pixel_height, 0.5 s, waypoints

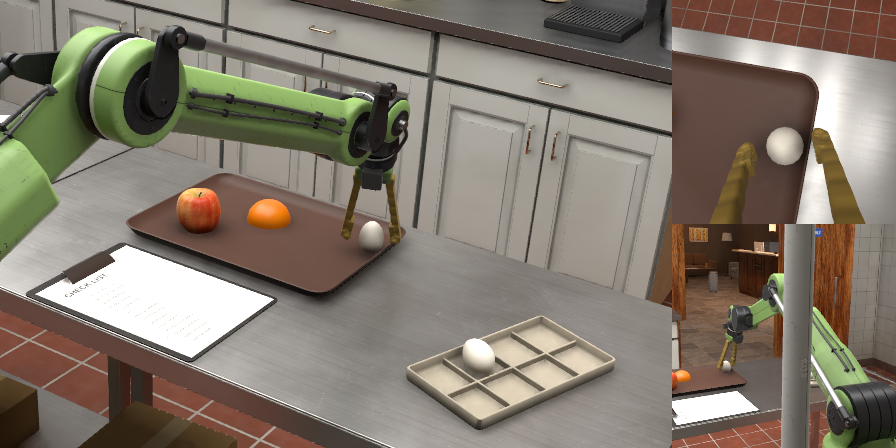R 116 822 1701, 5 95 31, 99 0 -13, 65. Camera 867, 3 43 90, 100 -7 0

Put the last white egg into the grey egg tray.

R371231045499498500473
